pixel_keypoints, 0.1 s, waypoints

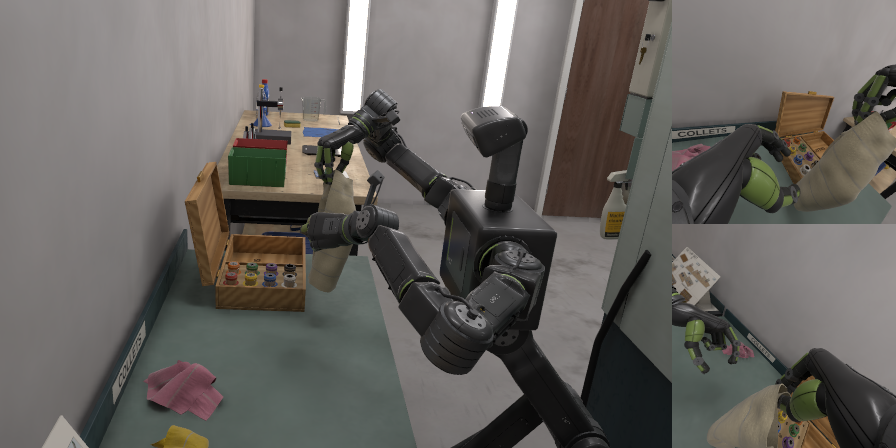R -14 -108 1450, -20 97 14, -88 -11 -46, 0, tips 14 38 125, 25 48 125, 6 50 125, -10 43 56, -22 42 51. L -17 22 1348, 2 27 96, 98 17 -7, 40, tips 15 -19 125, 24 -75 125, 6 -75 125, -10 -40 66, -22 -39 59. Base. Camera 792, 7 -94 -35

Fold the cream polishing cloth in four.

R503356499497432499489431499t505534483i493483491m499484490r500500499l501499501 L488497500506521500476514500t500500500i500499500m500500500r500500500l500500499 B500500500
